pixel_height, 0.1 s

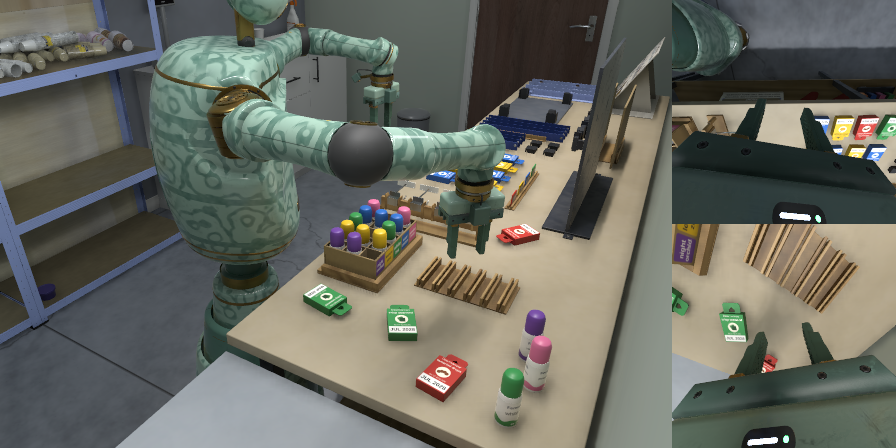R 246 544 894, 0 100 2, 97 -1 23, 50. L 128 507 1565, 0 100 2, 71 -2 71, 50. Base. Camera 697, -1 48 88, 100 2 0

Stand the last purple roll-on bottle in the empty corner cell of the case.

R486259153500500499500 L380124190
